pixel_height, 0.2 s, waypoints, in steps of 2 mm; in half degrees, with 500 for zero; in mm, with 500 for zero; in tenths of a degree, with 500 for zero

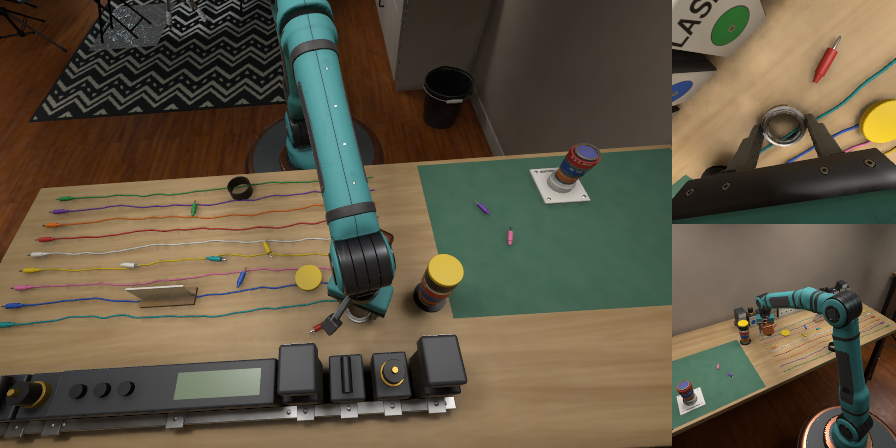R 16 656 198, 0 100 0, -92 0 39, 59. Base. Camera 1432, -4 85 52, 100 5 0

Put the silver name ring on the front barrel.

R358306389500500500490 B500500500
